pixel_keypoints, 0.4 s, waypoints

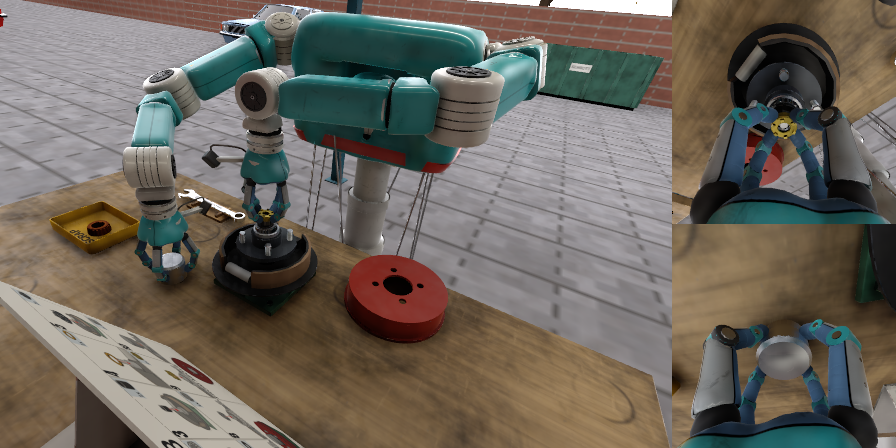R -332 85 683, -10 84 53, 5 54 -84, 48, tips 0 -30 122, 30 0 122, 0 31 123, -31 0 122. L -130 -20 631, -10 84 53, -85 -35 40, 22, tips 0 18 122, 18 0 122, 0 -18 122, -18 0 122. Base. Camera 488, 9 -85 -53

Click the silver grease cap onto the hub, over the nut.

R325485500340549491331574509t500525487i464500480m500463479r536500480 L430396506425483501436490510t500491495i486504493m499512494r515504493 B500500500
